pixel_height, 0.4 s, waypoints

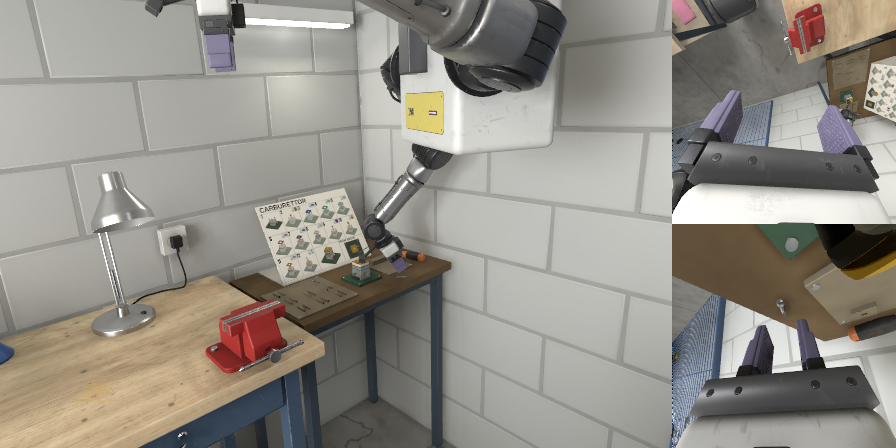R 187 581 1485, 48 87 8, -16 0 99, 32. L -198 -73 851, 0 100 0, -16 0 99, 94. Base. Camera 618, -2 27 96, 100 6 0

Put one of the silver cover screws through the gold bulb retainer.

R399272009501500497488 B500500500
